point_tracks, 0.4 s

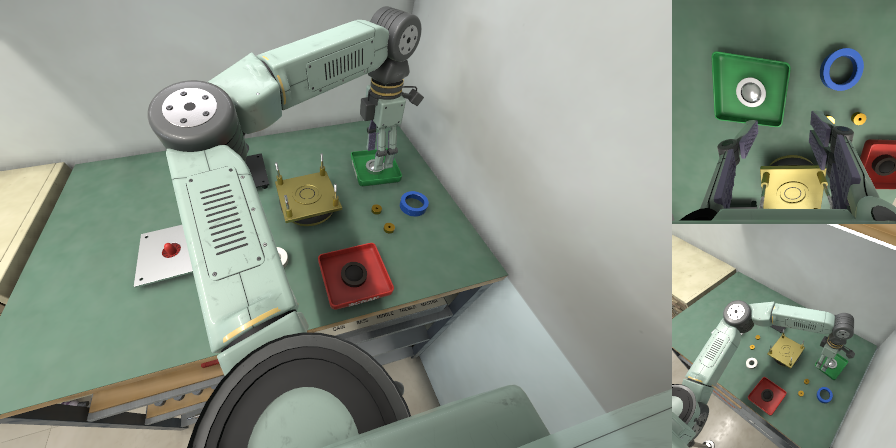R 100 -172 657, 0 63 78, 30 74 -60, 66. Base. Head -15 52. Camera 519, 0 -62 -79
0: (382.9, 104.3, 0.564)
1: (369.5, 142.2, 0.683)
2: (383.3, 163.0, 0.632)
base: (0.000, 0.000, 0.000)
head: (-0.266, 0.905)

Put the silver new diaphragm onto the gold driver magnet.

0: (384.5, 100.8, 0.623)
1: (371.9, 135.7, 0.743)
2: (384.6, 154.6, 0.692)
